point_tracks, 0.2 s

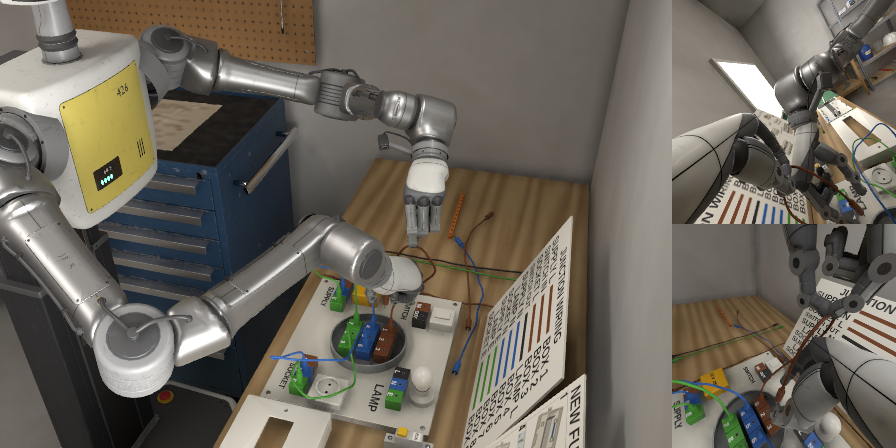R 92 130 1232, -17 54 82, 95 -12 27, 20, tips 14 25 135, 17 76 136, 6 47 80, -11 43 71. L 135 35 1153, -2 97 24, 14 -24 96, 0, tips 19 -46 123, 20 -58 124, 7 -49 67, -11 -46 60. Base. Camera 966, -3 -83 -56
0: (401.6, 261.6, 1.133)
1: (375.2, 295.6, 1.226)
2: (395.5, 292.3, 1.237)
3: (0.014, 0.025, 0.135)
4: (0.017, 0.076, 0.136)
5: (0.006, 0.047, 0.080)
6: (-0.011, 0.043, 0.071)
10: (417.7, 174.6, 1.124)
11: (414.1, 242.1, 1.163)
12: (413.8, 245.2, 1.144)
13: (0.019, -0.046, 0.123)
14: (0.020, -0.058, 0.124)
15: (0.007, -0.049, 0.067)
16: (-0.011, -0.046, 0.060)
base: (0.000, 0.000, 0.000)

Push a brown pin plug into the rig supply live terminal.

0: (402.5, 262.6, 1.131)
1: (379.1, 294.9, 1.228)
2: (393.9, 292.4, 1.236)
3: (0.015, 0.033, 0.135)
4: (0.016, 0.069, 0.136)
10: (417.6, 174.6, 1.124)
11: (414.0, 242.1, 1.163)
12: (413.7, 245.2, 1.144)
13: (0.021, -0.062, 0.115)
14: (0.022, -0.041, 0.115)
15: (0.007, -0.048, 0.068)
